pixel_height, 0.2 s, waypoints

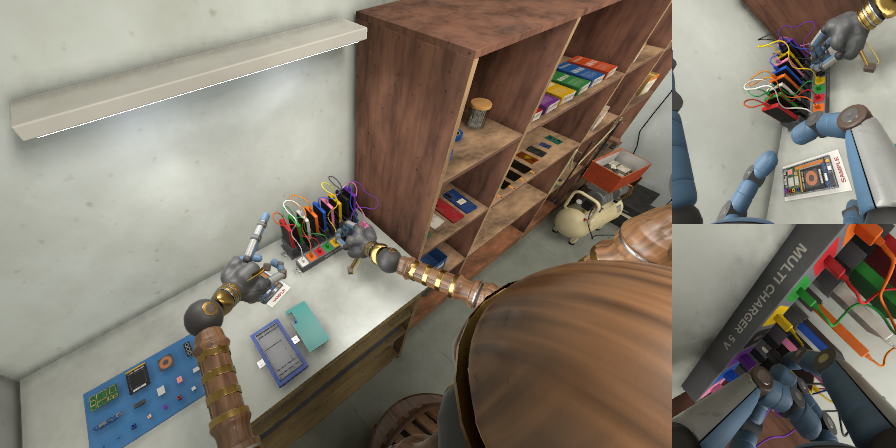R 2 935 816, -53 35 77, -15 -93 32, 0, tips 0 33 117, 9 1 176, 0 -8 151, -10 2 177. L -226 761 556, 29 42 86, 95 0 -32, 30, tips 0 25 163, 146 0 157, 0 -25 162, -144 0 160. Base. Camera 1020, -2 74 67, 100 3 0

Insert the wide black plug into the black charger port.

R342229085502500502500t500502505i481499488m500487488r521500486 L267258259500500500499t500500500i500500500m500500499r497500497 B500500500
